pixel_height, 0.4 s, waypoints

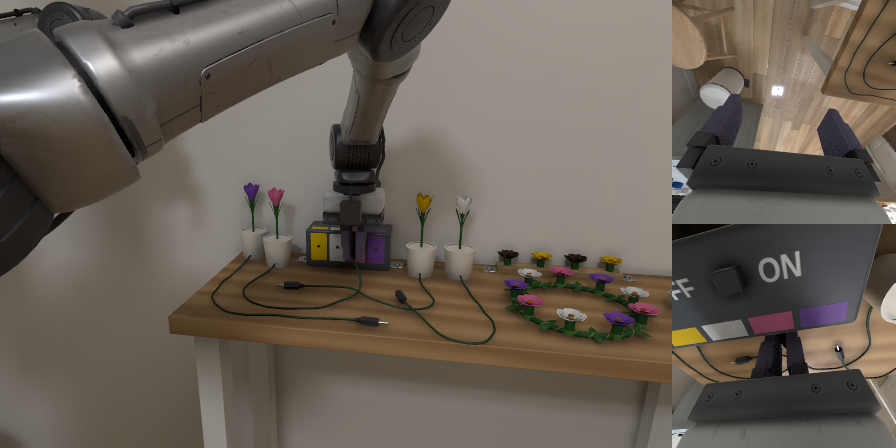R 30 262 750, 0 100 0, 98 0 -19, 10. L -357 100 703, 0 100 0, 98 0 -18, 94. Base. Camera 310, 0 28 96, 100 0 0

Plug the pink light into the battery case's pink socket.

R354247049500500500490 L095157210 B500500500
